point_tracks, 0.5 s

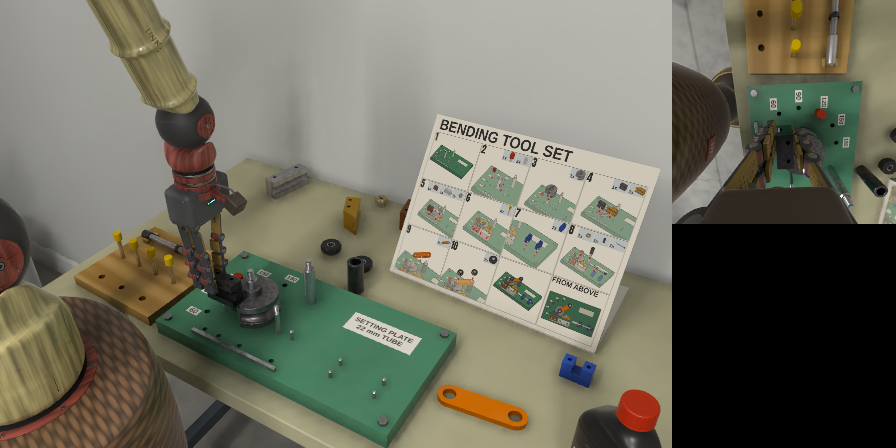R -207 84 1048, 3 83 55, 54 -48 69, 25. Base. Camera 754, -3 -83 -55
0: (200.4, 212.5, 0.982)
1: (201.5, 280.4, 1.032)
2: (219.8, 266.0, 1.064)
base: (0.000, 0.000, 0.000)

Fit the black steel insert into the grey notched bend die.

0: (200.4, 220.1, 0.987)
1: (207.1, 283.1, 1.047)
2: (215.1, 276.6, 1.060)
